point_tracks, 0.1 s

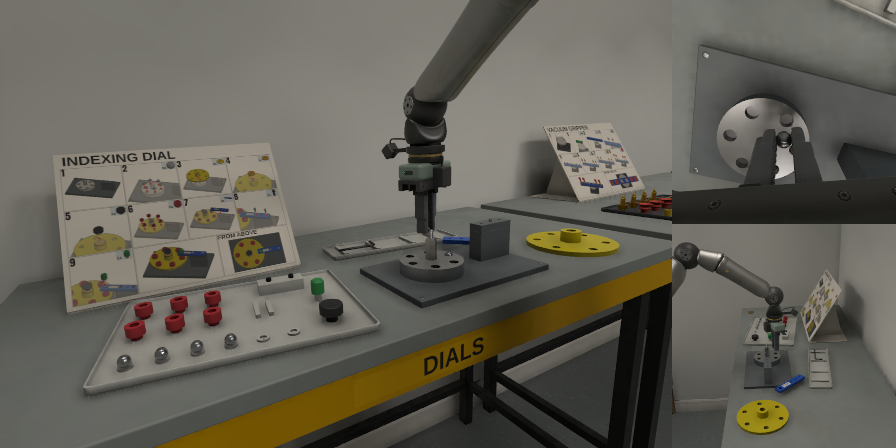R 173 3 720, 6 98 21, 70 -19 69, 14. Camera 260, -6 -97 -22
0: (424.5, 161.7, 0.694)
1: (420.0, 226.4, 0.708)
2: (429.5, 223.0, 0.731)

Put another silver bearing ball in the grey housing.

0: (425.7, 174.0, 0.700)
1: (423.2, 237.1, 0.719)
2: (428.8, 234.8, 0.733)
